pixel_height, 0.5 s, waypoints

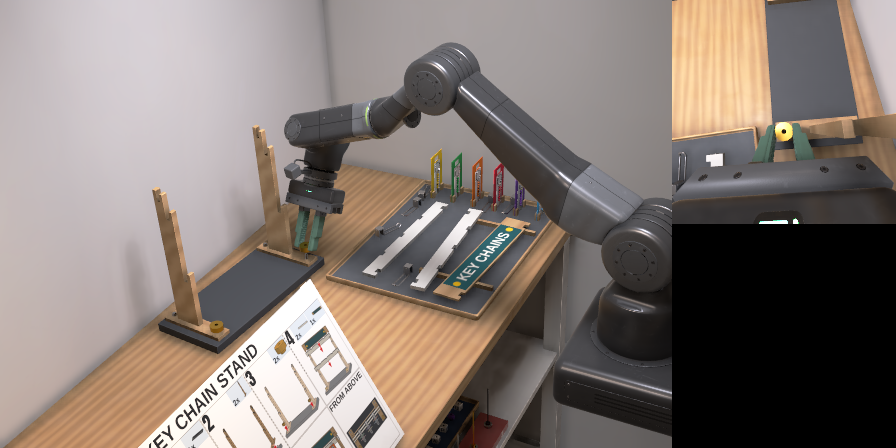R -145 1043 1696, -27 88 -39, -82 0 57, 23. Base. Camera 1107, -4 51 86, 100 8 0

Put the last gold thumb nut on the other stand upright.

R306246054500500500477
